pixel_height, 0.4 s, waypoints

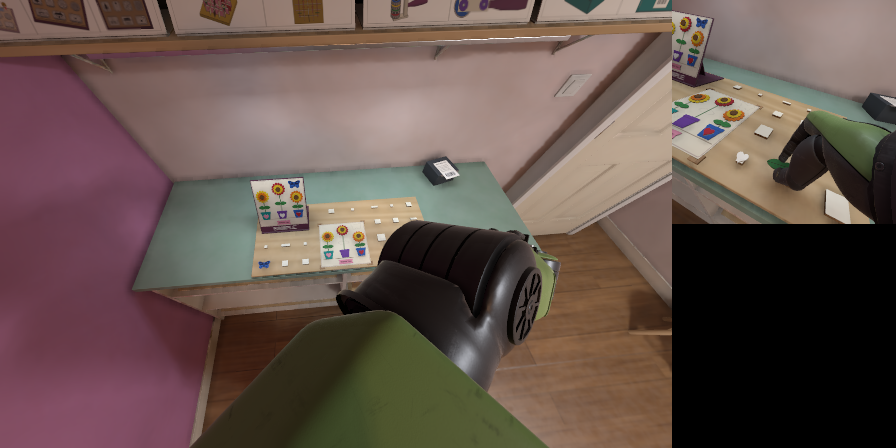R 276 816 401, -40 92 -2, -17 -5 98, 4, tips 15 33 124, 16 58 126, 7 45 63, -10 43 55. Base. Head -46 57. Camera 867, 0 84 54, 100 0 0

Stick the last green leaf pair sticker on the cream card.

R384244056506495500496t501505499i501495498m500499501r500499502 B500500500
